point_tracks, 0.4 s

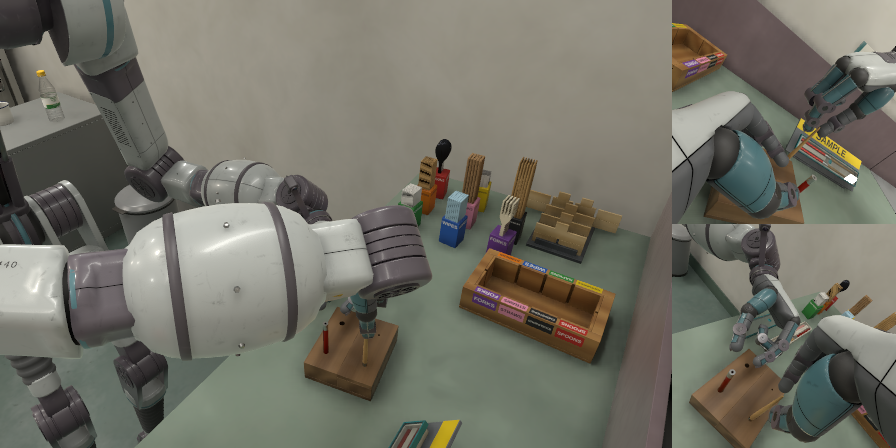R 51 142 755, 1 81 59, 15 -58 80, 8, tips 22 38 153, 24 77 154, 9 55 92. L -3 133 849, -21 81 -54, -98 -13 18, 11, tips 21 -36 153, 23 -81 155, 9 -55 93. Camera 706, 0 -81 -58
0: (371.6, 255.3, 0.685)
1: (367.9, 323.2, 0.744)
2: (369.6, 309.8, 0.766)
3: (0.022, 0.038, 0.153)
4: (0.024, 0.077, 0.154)
5: (0.009, 0.055, 0.092)
10: (346.8, 242.6, 0.915)
11: (324.1, 299.7, 0.852)
12: (342.0, 302.6, 0.847)
13: (0.021, -0.036, 0.153)
14: (0.023, -0.081, 0.155)
15: (0.009, -0.055, 0.093)

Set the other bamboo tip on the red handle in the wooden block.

0: (370.1, 286.9, 0.719)
1: (367.0, 349.4, 0.778)
2: (368.6, 336.1, 0.800)
3: (0.022, 0.040, 0.152)
4: (0.024, 0.076, 0.154)
5: (0.008, 0.054, 0.091)
10: (346.9, 242.4, 0.914)
11: (324.1, 299.7, 0.851)
12: (342.3, 302.6, 0.845)
13: (0.021, -0.035, 0.154)
14: (0.023, -0.080, 0.155)
